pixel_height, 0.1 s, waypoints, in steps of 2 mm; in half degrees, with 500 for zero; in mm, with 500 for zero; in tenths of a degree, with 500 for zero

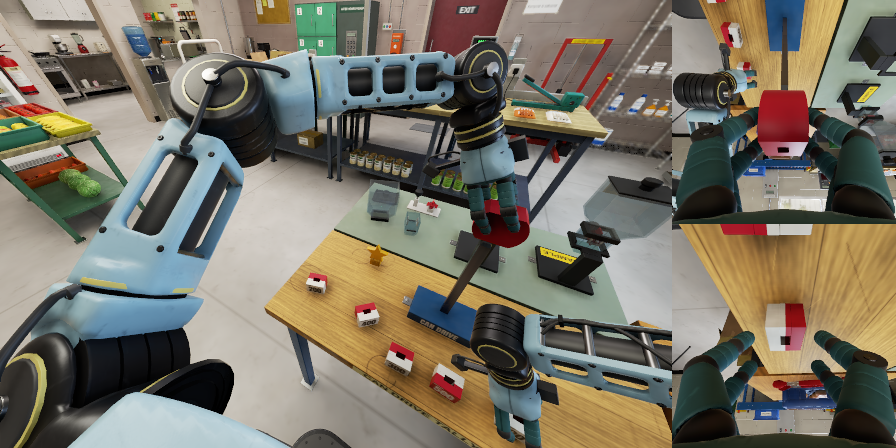R 337 528 77, 44 85 -29, 55 0 84, 61, tips 19 -38 131, 19 39 131, -19 39 131, -19 -39 131. L 274 239 292, 46 85 -27, 51 0 86, 36, tips 19 25 130, 19 -27 130, -19 -26 130, -19 26 130. Base. Camera 1345, 0 66 75, 100 0 0

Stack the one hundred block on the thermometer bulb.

R516416400500500501489t500506500i500493500m500493500r500507500 L495220548500500500485t500484495i500525491m500525491r500476491 B500500500
